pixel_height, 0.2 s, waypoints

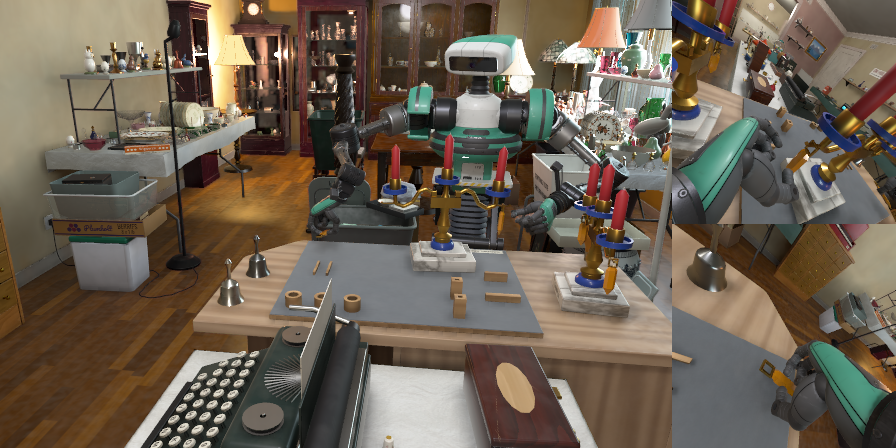R -34 553 1527, 11 99 6, -92 8 37, 7, tips 18 30 106, 18 62 108, 6 44 67, -10 41 59, -22 40 54. L 496 456 1395, -94 33 8, 8 0 100, 21, tips 17 -22 107, 17 -72 107, 6 -44 74, -10 -40 66, -21 -39 59. Base. Camera 609, 0 32 95, 100 0 0

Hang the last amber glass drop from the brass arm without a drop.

R327232068487489492497t500501499i501496498m500500500r500500500l500500500 L511219152500500500501t500501500i500500500m500500500r500500500l500500500 B500500500
